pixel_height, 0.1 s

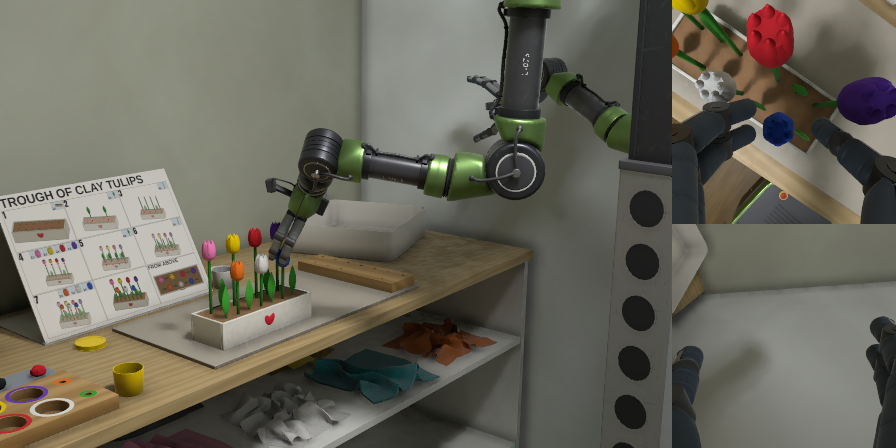R 352 238 2222, -60 12 79, -8 -99 9, 126, tips 0 -75 146, 12 74 147, -12 74 147. L -105 457 1671, -40 91 8, 19 0 98, 43, tips 0 30 145, 12 -30 146, -12 -30 146. Base. Camera 611, 0 23 97, 100 0 0

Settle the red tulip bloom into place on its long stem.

R476108372500500500500t500500500i500500500m500500500 L287235187500500500499t500500500i500499500m500500500
